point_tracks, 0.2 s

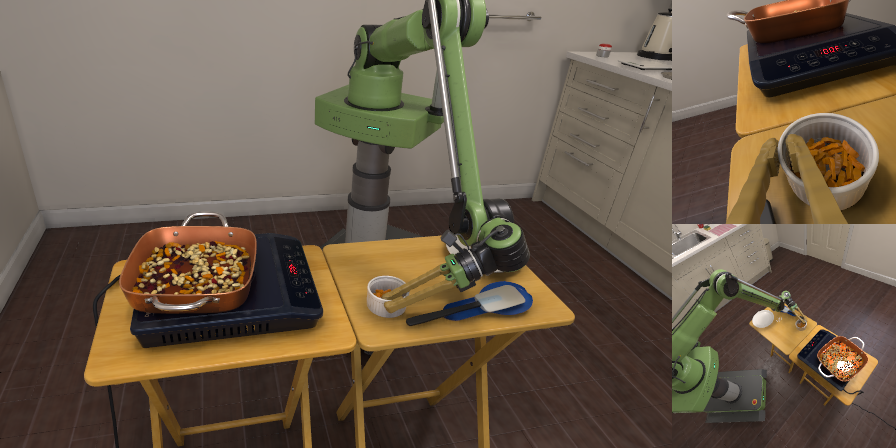R 114 160 1001, -89 45 12, -14 -50 86, 6. Camera 667, 5 -87 -49
0: (443.8, 275.5, 0.987)
1: (391.9, 304.9, 0.990)
2: (389.0, 296.9, 1.012)

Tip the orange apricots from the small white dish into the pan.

0: (444.3, 262.4, 0.970)
1: (391.4, 291.6, 0.976)
2: (389.1, 285.6, 0.993)
